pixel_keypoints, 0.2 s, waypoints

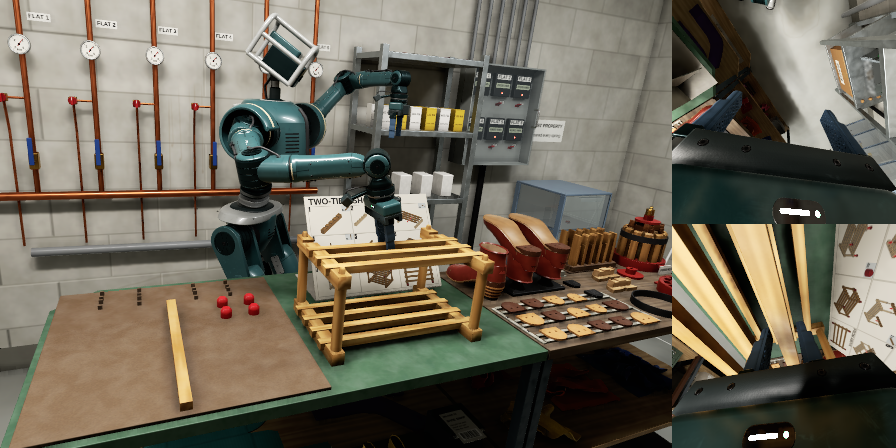R 126 49 1158, 14 92 37, -37 -29 88, 34. L 232 -354 1813, -7 96 28, 33 -25 91, 110. Base. Camera 578, 7 -96 -28

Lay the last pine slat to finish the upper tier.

R544454496554526496544515496 L561318500 B500500500
